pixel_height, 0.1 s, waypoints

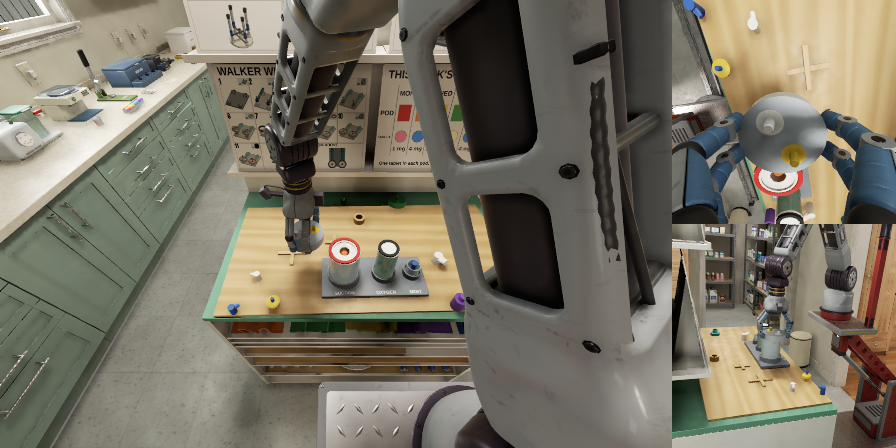R -79 477 413, 1 100 -1, 13 1 99, 79, tips 19 -49 147, 18 46 147, -18 47 147, -18 -49 147. Base. Head 0 47. Camera 657, 0 73 68, 100 0 0

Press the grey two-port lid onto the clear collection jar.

R334235192499537500485t500508500i500486499m500486499r500518499 E500499
